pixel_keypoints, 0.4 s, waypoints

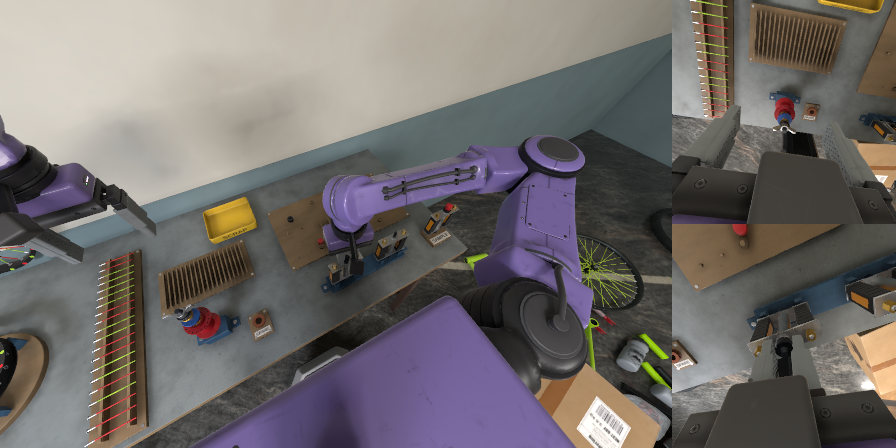R 25 80 543, 0 58 81, 96 -24 17, 20. L -357 25 357, 0 58 82, 89 -37 26, 94. Base. Head -27 55. Camera 618, 0 -58 -82

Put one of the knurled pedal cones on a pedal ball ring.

R511507502503544516515553488 L193441501 B500500500
